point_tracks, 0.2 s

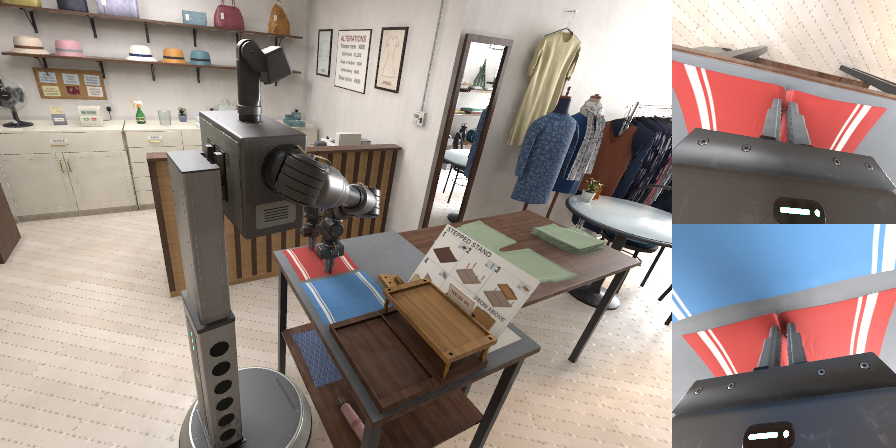R -32 197 1470, -9 89 45, -90 13 -42, 10. L -116 110 1626, -8 89 45, 90 -13 42, 10. Base. Camera 854, 8 -89 -45
0: (329.9, 244.6, 1.415)
1: (330.8, 267.6, 1.476)
2: (324.5, 268.8, 1.463)
10: (312.2, 223.7, 1.572)
11: (313.8, 245.3, 1.632)
12: (308.0, 246.2, 1.620)
base: (0.000, 0.000, 0.000)

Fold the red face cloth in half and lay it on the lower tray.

0: (329.5, 244.7, 1.419)
1: (329.9, 267.7, 1.478)
2: (324.6, 268.8, 1.468)
10: (312.0, 223.7, 1.577)
11: (313.1, 245.3, 1.636)
12: (308.3, 246.1, 1.625)
